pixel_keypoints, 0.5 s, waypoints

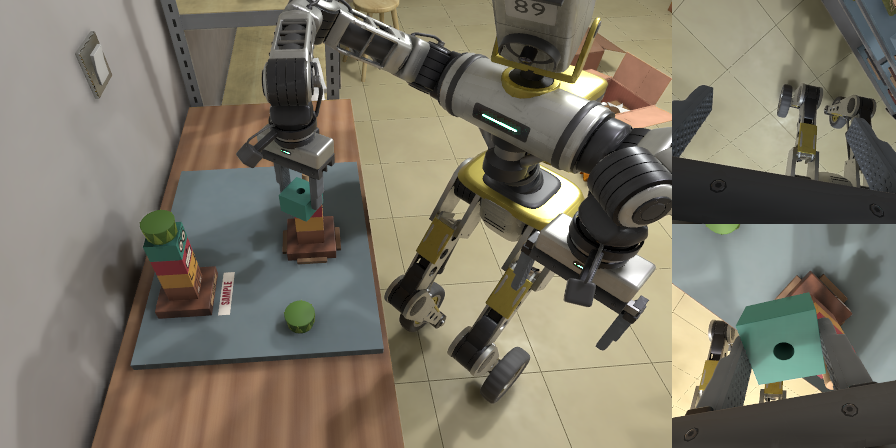R -59 -49 776, 3 68 73, -86 -36 37, 52. L 289 108 594, 2 69 73, -66 -53 53, 110. Camera 742, -2 -69 -73

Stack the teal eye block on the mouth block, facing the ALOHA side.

R460311507473421498460389514 L758533500
